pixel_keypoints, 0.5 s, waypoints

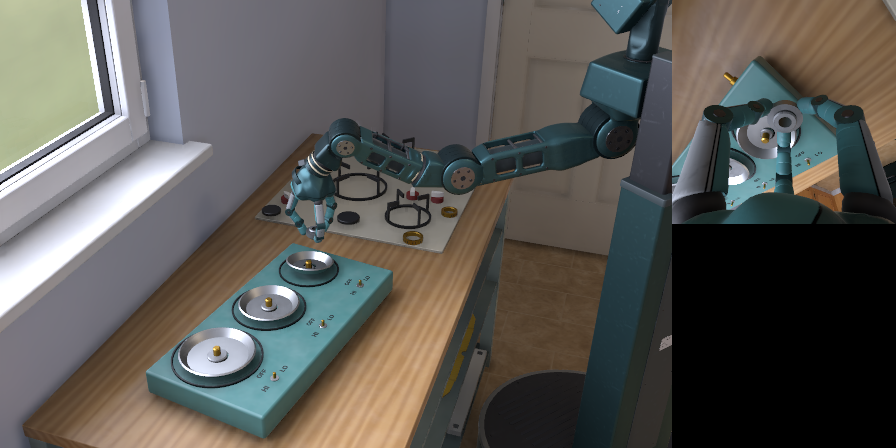R -48 14 1778, 1 87 49, 97 11 -22, 35, tips 0 -24 152, 23 13 152, -24 14 152. Base. Camera 1004, -1 -87 -49

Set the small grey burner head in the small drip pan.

R477436501469506500487509501t500516493i476490488m524489488 B529502578
